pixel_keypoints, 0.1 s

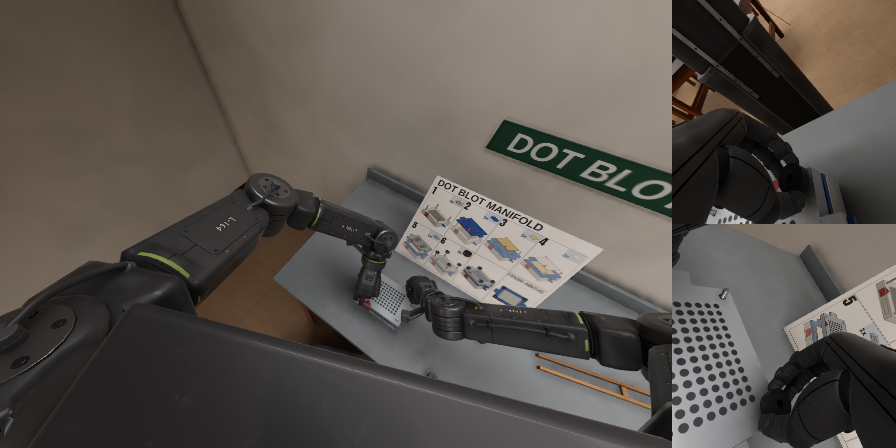R 224 209 665, 0 55 83, 4 -83 55, 18, tips 14 23 105, 21 53 106, 6 54 106, -8 34 48, -18 34 44. L 73 203 667, 1 56 83, 29 -80 53, 17, tips 11 -25 104, 21 -55 105, 5 -53 105, -8 -34 48, -18 -34 44. Base. Camera 749, 0 -55 -83

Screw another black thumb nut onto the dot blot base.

R587582500576615497572591504t498499500i500501500m500501500r500499501l500500501 L527579499524588504522611496t501501500i500498500m500498500r500501500l500501500 B500500500
